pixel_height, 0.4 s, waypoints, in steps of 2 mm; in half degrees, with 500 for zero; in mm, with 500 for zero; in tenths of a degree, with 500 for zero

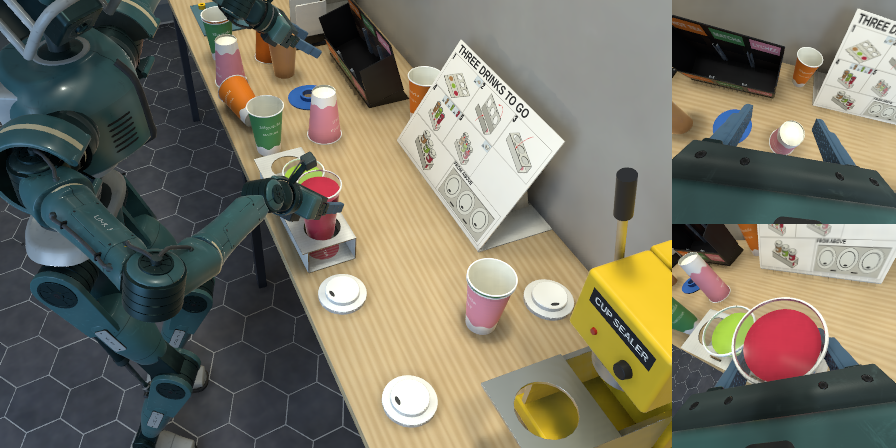R -35 932 998, 47 61 63, 80 0 -59, 82. L -68 825 1430, 72 64 28, 37 -1 -93, 84. Base. Camera 1927, 0 71 70, 100 0 0

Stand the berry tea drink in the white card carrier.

R319214474500500500494 L308042551 B500500500
